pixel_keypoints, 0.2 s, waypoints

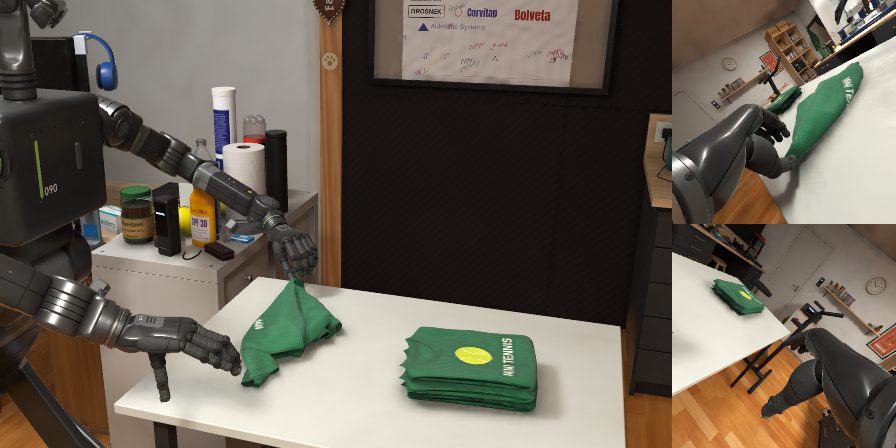R -204 230 1121, 42 84 33, 90 -43 -4, 96, tips 15 -12 123, 21 106 124, 4 106 125, -13 107 122, -28 104 102. L -95 121 1772, 30 93 -20, -43 32 85, 30, tips 15 -25 125, 21 -69 125, 4 -70 125, -12 -69 122, -28 -72 109. Base. Camera 1531, 0 -95 -32

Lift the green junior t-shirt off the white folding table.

R323631500329752500398703500t500500500i500500500r500500500l500500500 L446486501455562504464553500t500501500i500499500m500499500r500499500l500499500 B500500500
